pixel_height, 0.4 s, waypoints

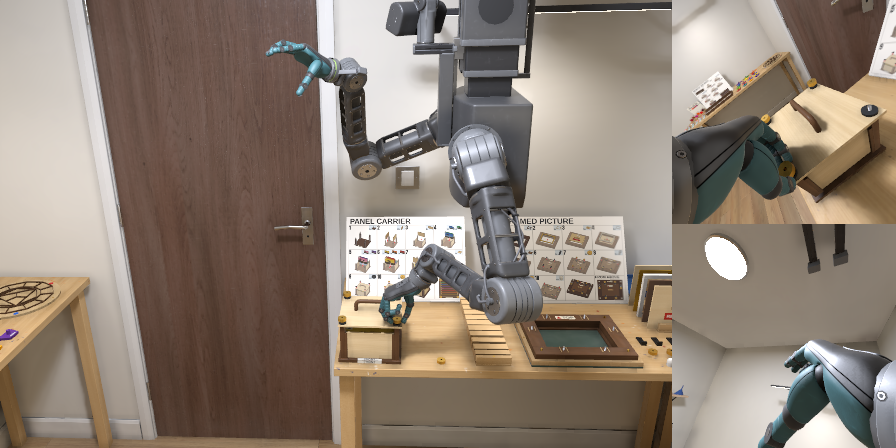R -125 158 1530, -61 34 -71, -48 -88 -1, 96, tips 15 -12 123, 21 106 124, 4 106 125, -13 107 122. L 150 845 1492, -1 100 1, 98 1 -20, 20, tips 14 -29 124, 24 -64 126, 7 -64 126, -10 -40 66. Base. Camera 992, -1 35 94, 100 3 0

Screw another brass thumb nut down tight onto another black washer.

R287070835500501501500t500500500 L396317147499598502482t501484496i499507498m499506498r500500497 B500500500
